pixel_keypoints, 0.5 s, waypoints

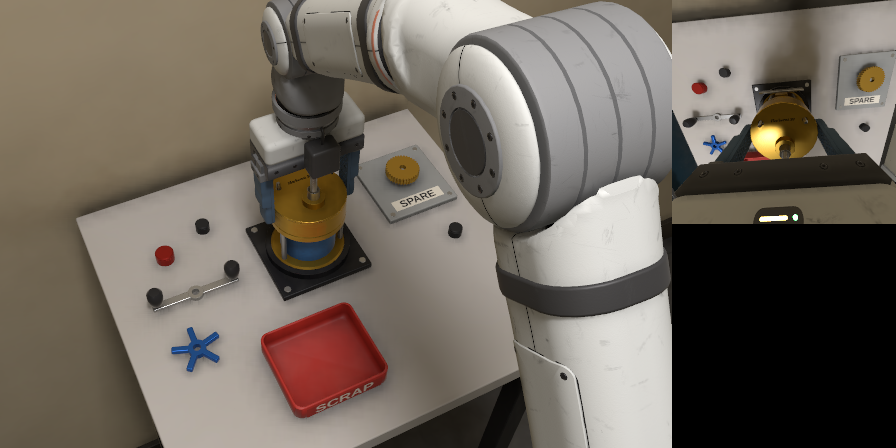R -32 -31 890, -3 63 77, 89 -34 31, 88. Camera 763, 3 -64 -77

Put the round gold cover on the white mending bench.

R471324485431466488510424485
